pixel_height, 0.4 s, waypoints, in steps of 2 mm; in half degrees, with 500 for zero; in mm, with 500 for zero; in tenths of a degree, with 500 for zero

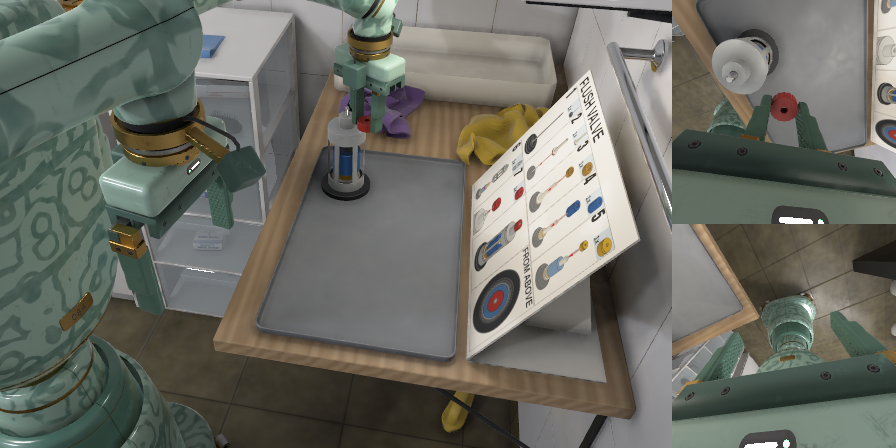R -135 380 395, 0 100 0, -38 0 -93, 110. L 54 517 864, 1 100 -1, 72 -1 -69, 31. Base. Camera 1503, 0 65 76, 100 0 0

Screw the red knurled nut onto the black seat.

R188254562500500500500 L348093503500500500490 B500500500
